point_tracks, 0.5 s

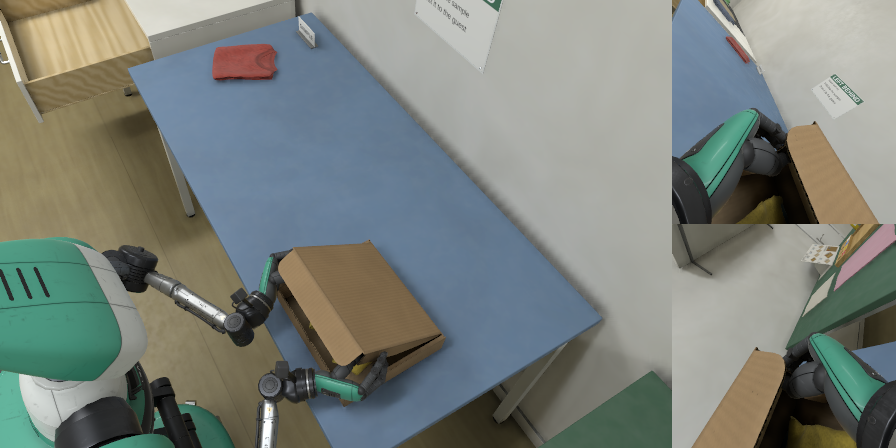R 85 266 1112, 72 -60 35, 69 59 -43, 0, tips 15 41 124, 22 55 126, 4 54 125, -12 51 121, -28 49 109. L -61 79 1254, 94 -31 14, 34 75 -57, 0, tips 16 -40 123, 23 -55 126, 4 -53 125, -13 -52 120, -28 -49 109. Base. Camera 1194, 1 -60 -80
0: (334.1, 396.4, 1.071)
1: (373.6, 351.1, 1.117)
2: (380.7, 358.0, 1.108)
3: (0.015, 0.041, 0.124)
4: (0.022, 0.055, 0.126)
5: (0.004, 0.054, 0.125)
6: (-0.012, 0.051, 0.121)
7: (-0.028, 0.049, 0.109)
10: (257.8, 274.7, 1.236)
11: (309.7, 261.0, 1.248)
12: (307.0, 254.1, 1.259)
13: (0.016, -0.040, 0.123)
14: (0.023, -0.055, 0.126)
15: (0.004, -0.053, 0.125)
16: (-0.013, -0.052, 0.120)
17: (-0.028, -0.049, 0.109)
base: (0.000, 0.000, 0.000)

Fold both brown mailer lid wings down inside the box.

0: (334.7, 398.1, 1.070)
1: (372.9, 351.7, 1.118)
2: (381.3, 359.6, 1.108)
3: (0.015, 0.038, 0.124)
4: (0.023, 0.058, 0.126)
5: (0.004, 0.057, 0.125)
6: (-0.012, 0.054, 0.122)
7: (-0.028, 0.052, 0.109)
10: (257.4, 273.9, 1.238)
11: (309.3, 260.7, 1.248)
12: (306.7, 253.8, 1.260)
13: (0.017, -0.057, 0.116)
14: (0.019, -0.033, 0.116)
15: (0.005, -0.045, 0.121)
